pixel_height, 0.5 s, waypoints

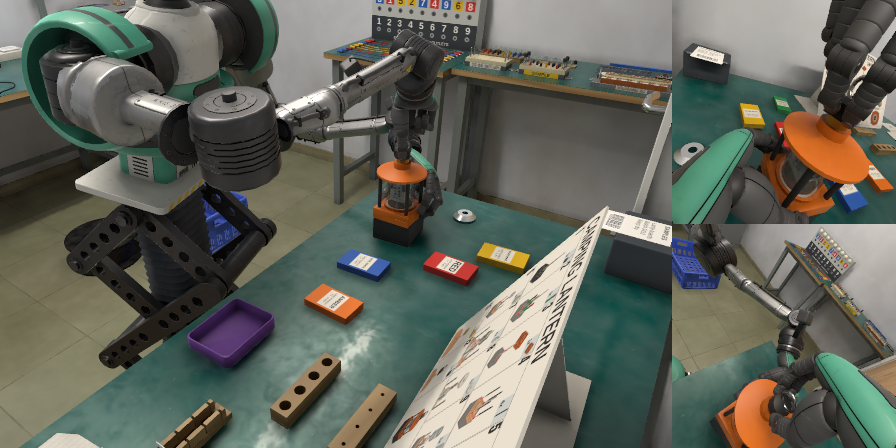R 119 380 892, 0 100 -1, 16 1 99, 19, tips 15 31 124, 24 64 125, 6 65 125, -9 41 57, -21 40 52. L 128 501 906, -48 53 -70, -82 0 57, 70, tips 15 -5 126, 23 -91 126, 6 -91 125, -10 -43 56, -22 -42 51. Base. Camera 561, 0 52 86, 100 1 0

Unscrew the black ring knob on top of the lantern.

R403148183500385500485t501518494i498491497m500490496r499501499l500502499 L402203061500500500485t501475498i500512500m500513499r500501500l501501501 B500500500
